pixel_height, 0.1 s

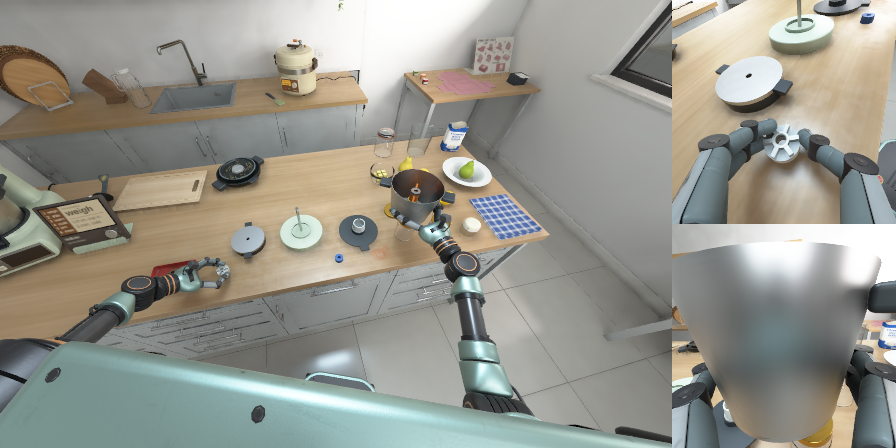R 255 536 491, -32 0 95, 95 0 32, 126, tips 0 -75 145, 12 69 147, -12 66 147. L -399 721 358, 52 61 60, 64 19 -75, 26, tips 0 23 145, 12 -15 145, -12 -26 147. Base. Head 8 52. Camera 763, 0 79 61, 100 0 0

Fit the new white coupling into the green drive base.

R414205229500500500485t500544506i500453503m500470503 L229261061500498500485t500491497i500501500m500513497 B500500500
